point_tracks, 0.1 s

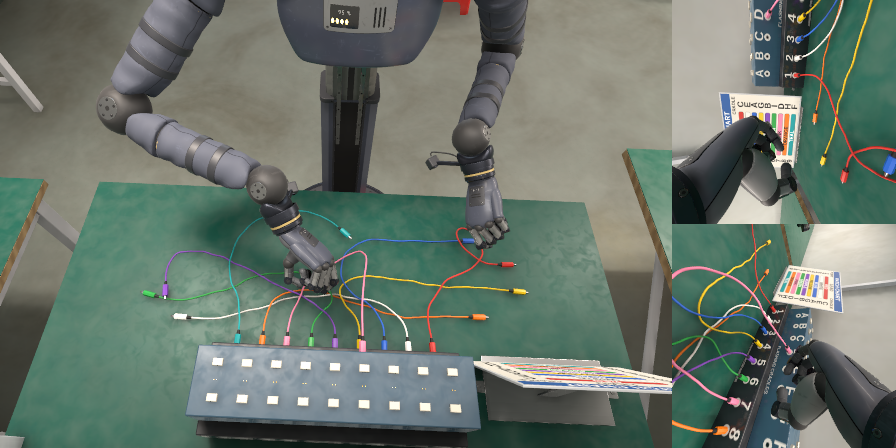R -56 132 829, -19 92 35, 96 25 -12, 10, tips 17 29 106, 18 65 108, 7 43 74, -10 40 66, -21 39 60. L 340 27 916, 63 59 51, 39 -80 46, 9, tips 18 -29 106, 18 -64 107, 7 -43 74, -10 -40 66, -21 -39 59. Base. Camera 1760, 2 -49 -87
0: (317.0, 234.7, 0.788)
1: (298.6, 288.9, 0.831)
2: (313.2, 293.0, 0.828)
3: (0.017, 0.029, 0.106)
4: (0.018, 0.065, 0.108)
5: (0.007, 0.043, 0.074)
6: (-0.010, 0.040, 0.066)
7: (-0.021, 0.039, 0.060)
10: (467.7, 201.0, 0.856)
11: (495.4, 230.2, 0.923)
12: (492.4, 241.4, 0.910)
13: (0.018, -0.029, 0.106)
14: (0.018, -0.064, 0.107)
15: (0.007, -0.043, 0.074)
16: (-0.010, -0.040, 0.066)
17: (-0.021, -0.039, 0.059)
base: (0.000, 0.000, 0.000)

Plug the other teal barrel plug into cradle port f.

0: (296.8, 226.6, 0.798)
1: (273.9, 277.5, 0.843)
2: (287.3, 283.6, 0.838)
3: (0.017, 0.029, 0.107)
6: (-0.010, 0.040, 0.065)
10: (441.9, 197.0, 0.875)
11: (470.7, 228.0, 0.940)
12: (466.4, 238.8, 0.927)
13: (0.017, -0.029, 0.106)
14: (0.017, -0.064, 0.107)
17: (-0.021, -0.039, 0.060)
